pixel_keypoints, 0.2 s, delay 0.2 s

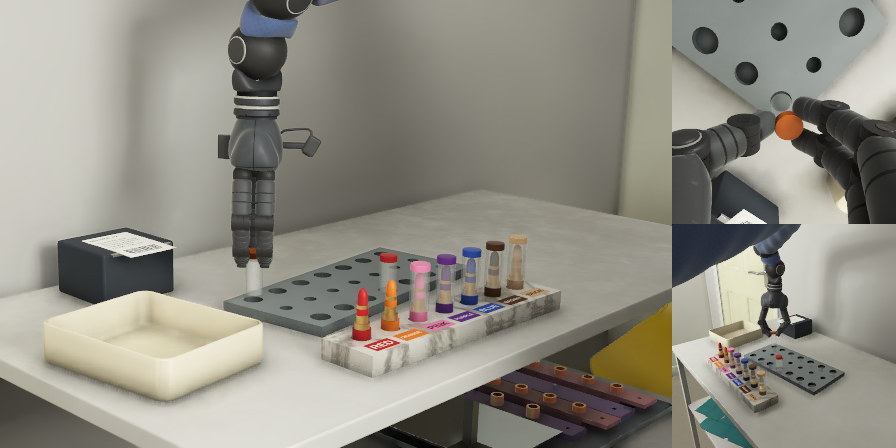R -109 34 1497, -3 99 17, 2 17 -99, 12, tips 0 -18 175, 15 17 177, -15 17 177. Camera 472, 2 -97 -24

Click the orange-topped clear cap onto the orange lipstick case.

R457369468455504464455508472t500516493i500486495m500486495
